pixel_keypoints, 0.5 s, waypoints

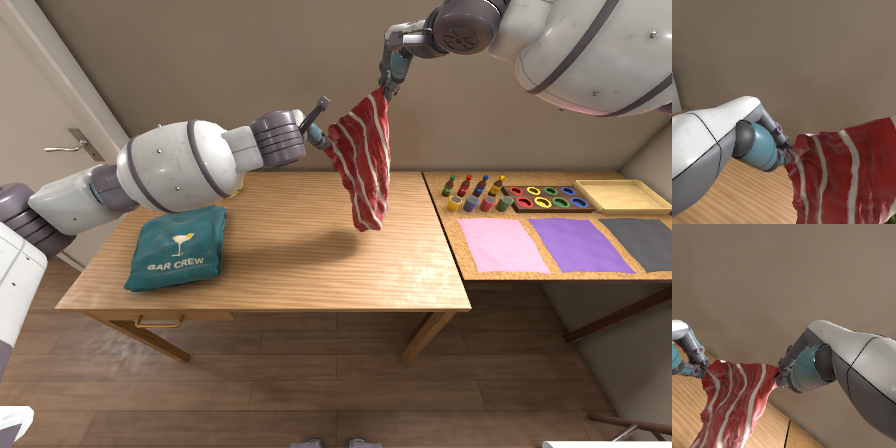R 123 -311 564, -7 35 93, -20 -92 33, 0, tips 22 53 154, 32 66 156, 6 60 154. L -36 -225 673, 54 10 84, 56 70 -44, 0, tips 20 -51 153, 31 -64 155, 6 -63 154. Base. Head 0 49. Camera 1546, 0 -66 -75

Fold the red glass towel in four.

R581216563563300551561292550t503532485i496476489m501491495 L459299478487351484484344485t505468486i497523490m500508496 B500500500
